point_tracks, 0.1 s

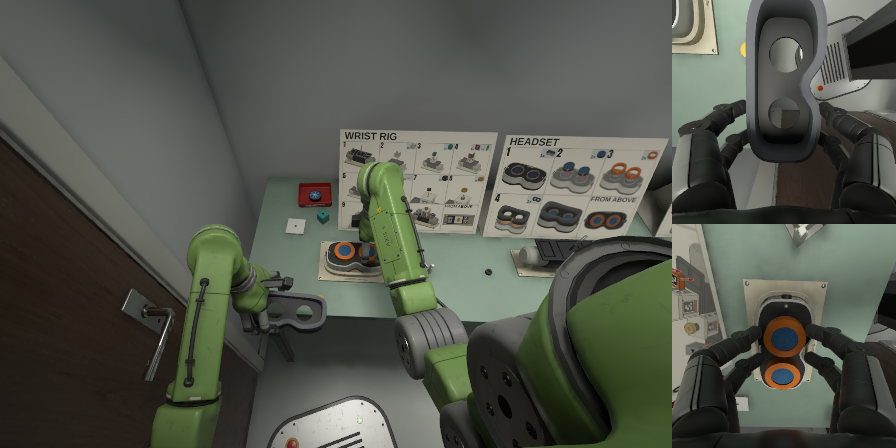R 90 63 823, 0 58 81, 1 81 -58, 48, tips 18 -32 146, 18 32 146, -18 33 146, -18 -32 146. L -147 190 689, 17 58 80, -4 81 -58, 75, tips 19 45 146, 18 -46 146, -18 -42 146, -18 41 146. Base. Head -17 54. Camera 790, 0 -58 -81
0: (373.0, 219.9, 0.726)
1: (367.6, 235.7, 0.843)
2: (369.5, 257.6, 0.803)
3: (0.018, -0.032, 0.146)
4: (0.018, 0.032, 0.146)
5: (-0.018, 0.033, 0.146)
6: (-0.018, -0.032, 0.146)
10: (247.7, 285.5, 0.593)
11: (265.5, 329.1, 0.662)
12: (272.5, 287.9, 0.717)
13: (0.019, 0.045, 0.146)
14: (0.018, -0.046, 0.146)
15: (-0.018, -0.042, 0.146)
16: (-0.018, 0.041, 0.146)
base: (0.000, 0.000, 0.000)
head: (-0.301, 0.948)

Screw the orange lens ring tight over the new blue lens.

0: (373.0, 219.3, 0.724)
1: (367.6, 235.4, 0.841)
2: (369.6, 257.5, 0.801)
4: (0.018, 0.033, 0.147)
6: (-0.018, -0.033, 0.146)
10: (247.6, 285.6, 0.593)
11: (266.1, 325.7, 0.666)
12: (271.9, 291.0, 0.712)
13: (0.018, 0.012, 0.139)
14: (0.020, 0.005, 0.130)
15: (-0.016, 0.007, 0.127)
16: (-0.016, -0.010, 0.128)
